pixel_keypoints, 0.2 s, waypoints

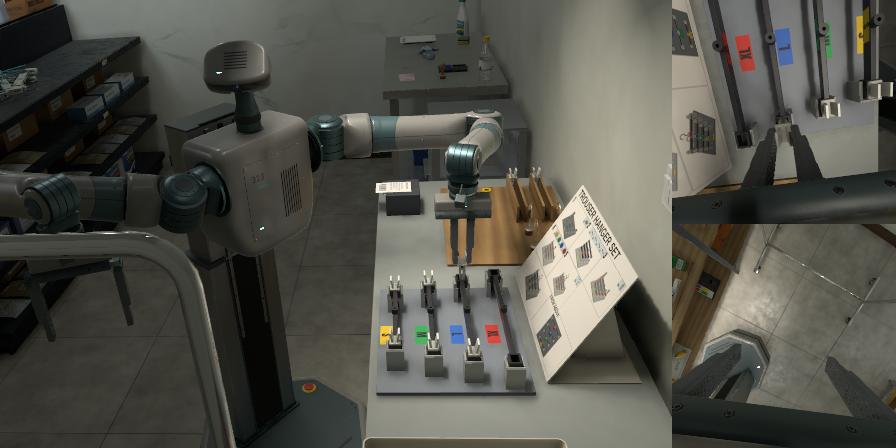R -454 187 1204, 7 88 46, -96 18 -20, 128. L 308 82 1595, 8 88 46, -99 3 11, 22. Base. Camera 974, -8 -88 -47

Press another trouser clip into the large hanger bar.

R239567500296636500214663499 L625494506619558505628559507 B500499499
